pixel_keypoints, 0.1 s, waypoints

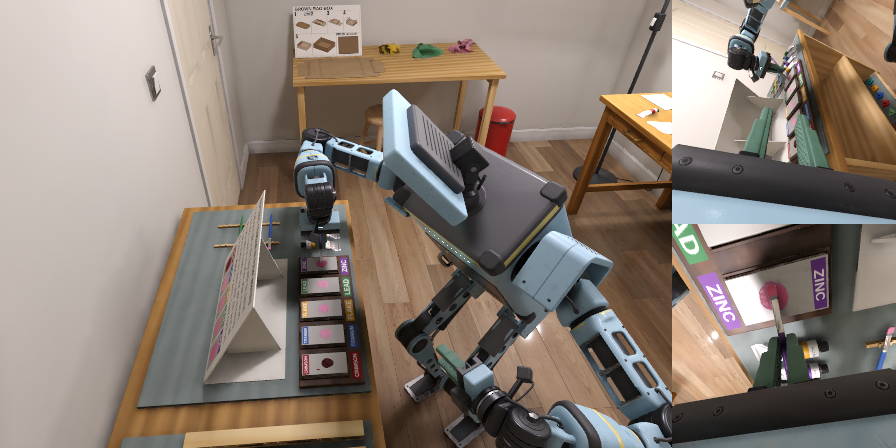R -47 60 1350, -1 65 76, -100 5 -5, 8. L 219 269 906, -42 -39 82, 23 83 51, 28. Base. Camera 972, -1 -78 -63

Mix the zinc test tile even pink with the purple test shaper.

R482482514485521513479522513 L647758500608707500605684500 B500500500
